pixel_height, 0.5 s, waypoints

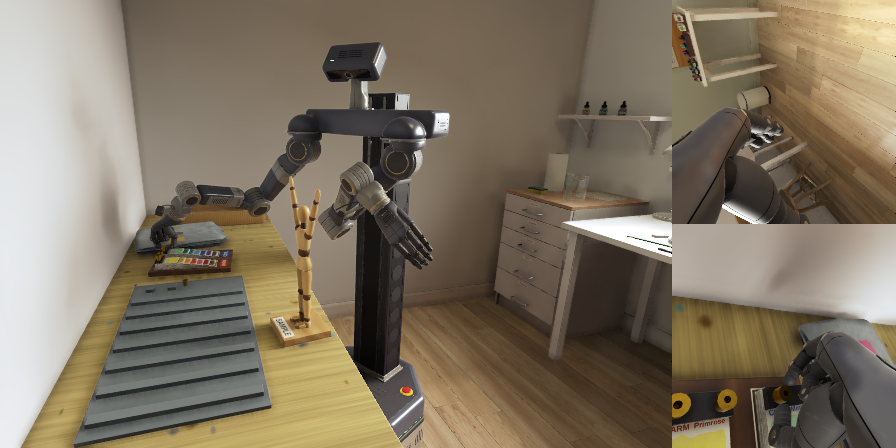R -596 482 1350, 0 100 1, -92 0 38, 10, tips 14 29 107, 18 64 108, 6 44 66, -10 42 58, -22 41 53. L 205 348 993, 69 65 31, -15 -29 95, 96, tips 15 12 123, 21 -106 124, 4 -106 125, -13 -107 122, -28 -104 102. Base. Camera 533, 0 27 96, 100 -1 0

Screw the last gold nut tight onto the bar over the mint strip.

R164242079500499500503t503498499i500503499m500499507r500498506l500499505 L412249186500500500500 B500500500
